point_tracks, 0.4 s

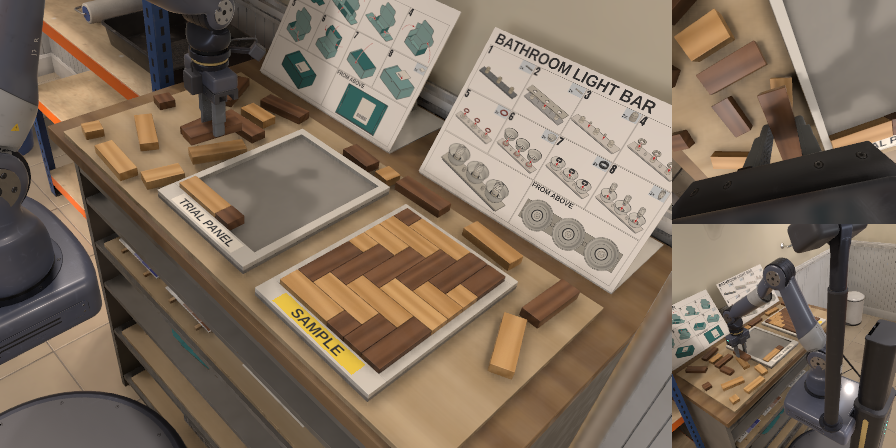R -227 -185 1199, -8 76 64, 60 56 -58, 34. Base. Camera 741, 8 -76 -65
0: (209.2, 62.8, 1.122)
1: (204.8, 115.9, 1.215)
2: (219.0, 129.6, 1.184)
base: (0.000, 0.000, 0.000)

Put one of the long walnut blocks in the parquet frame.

0: (225.4, 91.0, 1.081)
1: (223.7, 148.7, 1.163)
2: (230.4, 153.9, 1.152)
